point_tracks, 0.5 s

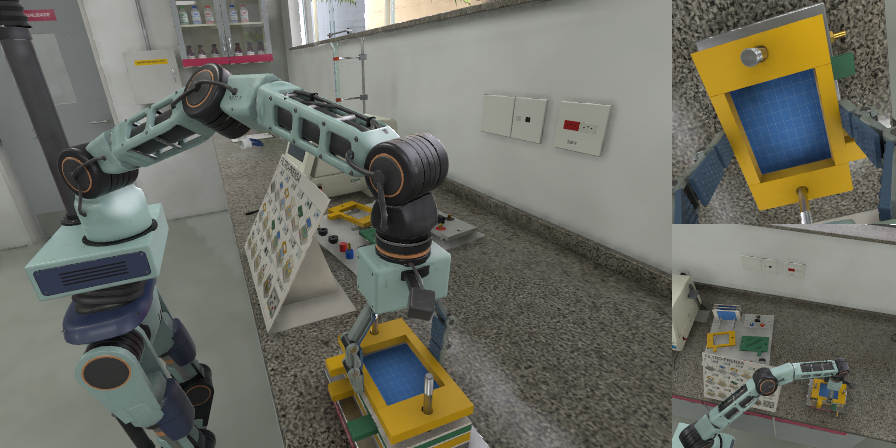R 85 196 504, 4 91 42, -94 17 -28, 109. Base. Camera 498, -7 -91 -41
0: (399.9, 293.5, 0.454)
1: (437.8, 353.4, 0.522)
2: (353.1, 379.7, 0.486)
base: (0.000, 0.000, 0.000)

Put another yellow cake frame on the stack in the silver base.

0: (399.3, 304.2, 0.461)
1: (433.9, 363.1, 0.527)
2: (357.0, 387.6, 0.494)
